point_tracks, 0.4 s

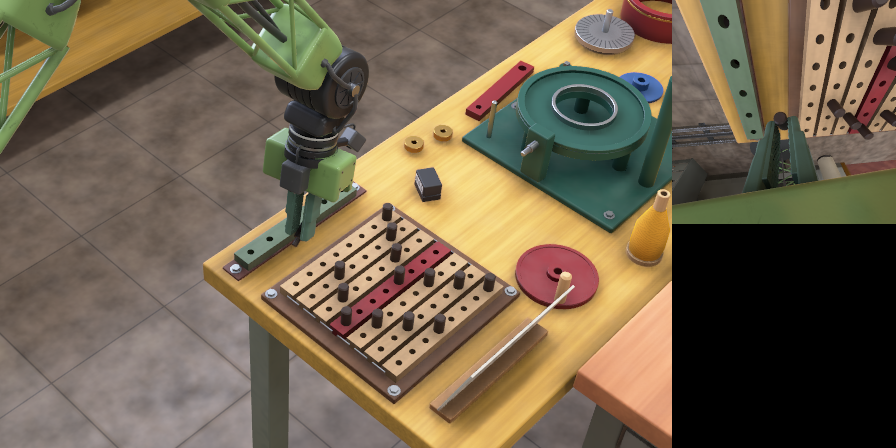R -50 18 1506, -13 83 54, 86 37 -36, 13. Camera 1134, 4 -70 -71
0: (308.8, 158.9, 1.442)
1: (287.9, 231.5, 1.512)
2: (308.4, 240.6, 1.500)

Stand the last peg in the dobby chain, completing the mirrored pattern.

0: (303.8, 170.4, 1.423)
1: (299.3, 232.9, 1.512)
2: (311.0, 239.4, 1.504)
